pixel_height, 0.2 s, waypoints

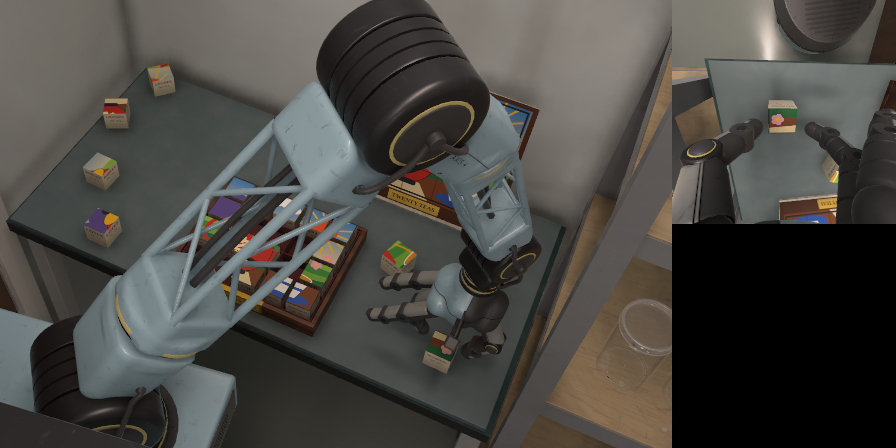R 246 1156 664, -9 99 4, -89 -10 44, 57, tips 0 -41 176, 30 119 162, 0 39 179, -30 125 157. Base. Camera 1242, 5 79 61, 100 -6 0

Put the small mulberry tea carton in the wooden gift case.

R445338076500500500491t500505500i500506494m500494499r500500500 B500500500
